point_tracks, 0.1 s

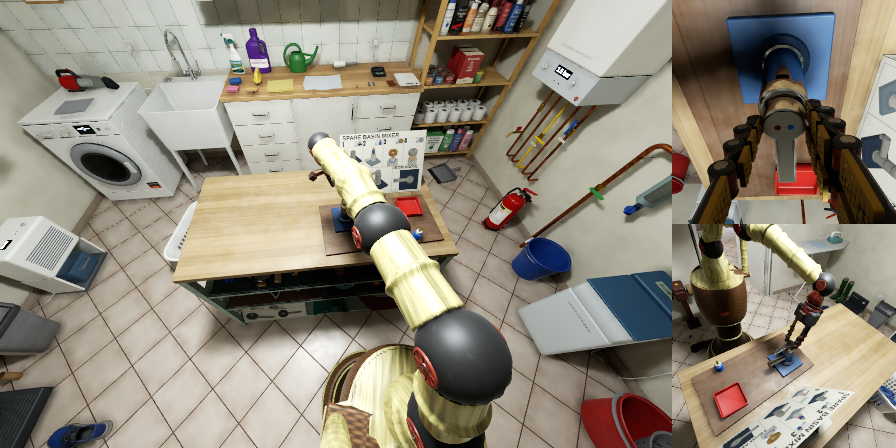R 43 -114 956, 34 50 80, -15 -81 57, 40. Camera 1739, 0 -58 -81
0: (335.7, 176.8, 0.860)
1: (346.5, 201.2, 0.938)
2: (344.0, 190.6, 0.973)

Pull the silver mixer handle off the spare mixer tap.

0: (335.6, 174.3, 0.850)
1: (346.4, 198.4, 0.931)
2: (344.2, 189.3, 0.961)
